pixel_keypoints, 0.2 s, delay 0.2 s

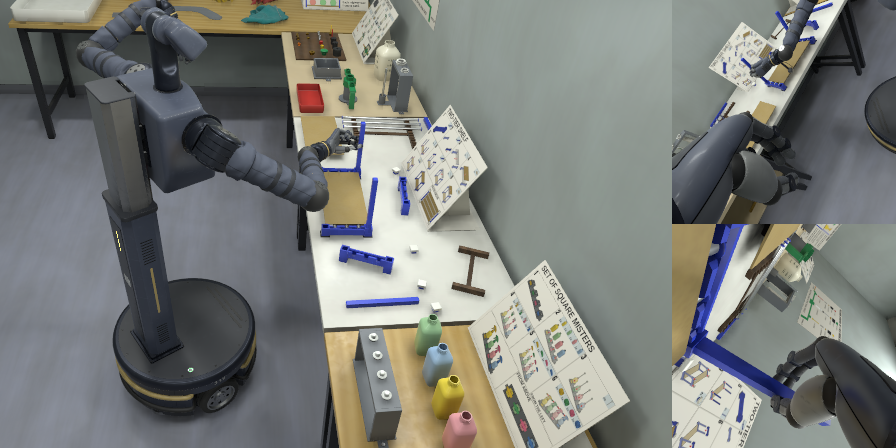R 84 -294 2064, 99 -1 12, -10 -66 74, 10, tips 14 34 124, 24 59 125, 6 60 125, -10 43 56, -22 41 51. L -561 -612 2074, -7 77 64, -90 -33 29, 15, tips 15 -32 125, 24 -62 125, 6 -62 125, -10 -40 66, -21 -40 59. Base. Camera 1222, 8 -77 -63

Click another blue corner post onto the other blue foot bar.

R489386506521388508521384504t505531486i496482492m499486493r500499500l500500500 L345205500346252499352253501t500500500i500500500m500501500r500501500l499500500 B500500500
